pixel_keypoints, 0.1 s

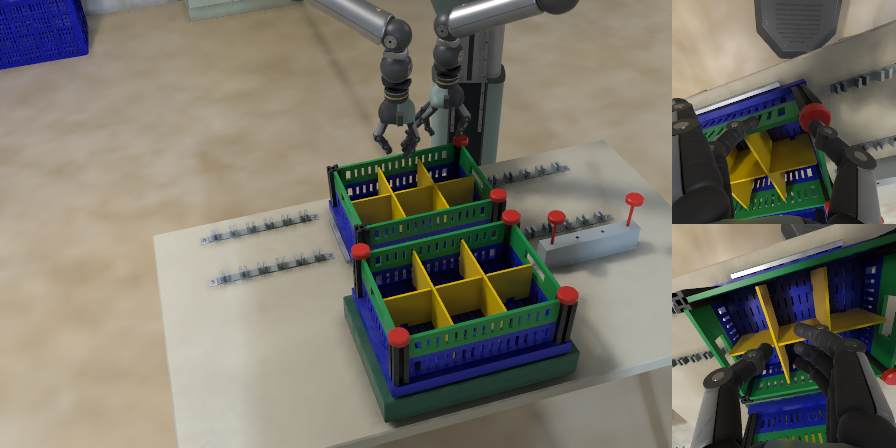R 158 -198 1878, 6 76 65, 99 -10 3, 24, tips 0 -22 145, 23 20 147, 0 20 147, -23 19 147. L 303 -258 2010, 7 76 64, 99 4 -15, 57, tips 0 38 146, 23 -100 131, 0 -37 147, -23 -101 131. Base. Camera 1314, -6 -76 -65

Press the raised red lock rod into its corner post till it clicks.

R559325500550387500569383500t500500500i500500500m500500500r500500500 L609305502623362501592361502t500500500i500497497m500500500r500498498 B500500500
